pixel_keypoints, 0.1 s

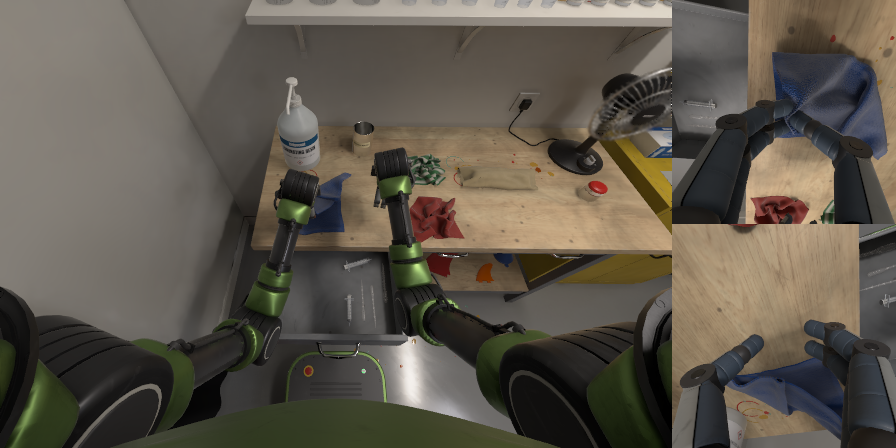R 150 -92 853, 0 50 87, -21 85 -49, 41, tips 0 -29 145, 12 28 146, -12 28 146. L -86 -35 821, 0 49 87, -5 -87 49, 0, tips 0 14 144, 12 0 145, -12 1 146. Base. Head 0 58. Camera 1697, 0 -53 -85

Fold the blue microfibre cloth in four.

R550421500t500500500i500501500m500500500 L460443495465475495465482494t500471483i500520487m500524485
